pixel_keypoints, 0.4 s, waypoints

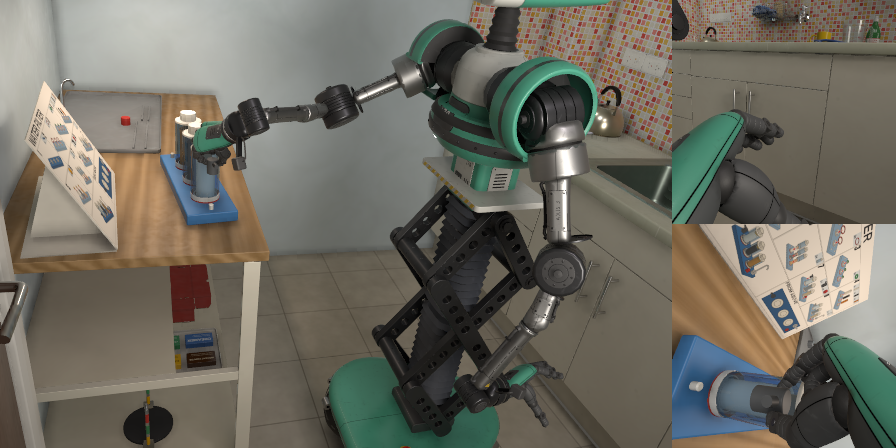R -298 -150 1340, -10 37 92, -99 -10 -7, 10, tips 14 29 124, 15 64 125, 7 45 63, -10 43 56, -22 42 51. L 489 396 1268, 76 61 24, -44 75 -49, 96, tips 15 12 123, 21 -106 124, 4 -106 125, -13 -107 122, -28 -104 102. Base. Camera 1532, 12 -88 -47

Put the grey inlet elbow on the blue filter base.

R368396517381433515372432517t505540480i509458476m500500500r500499500l500500500 L676715500 B500500500
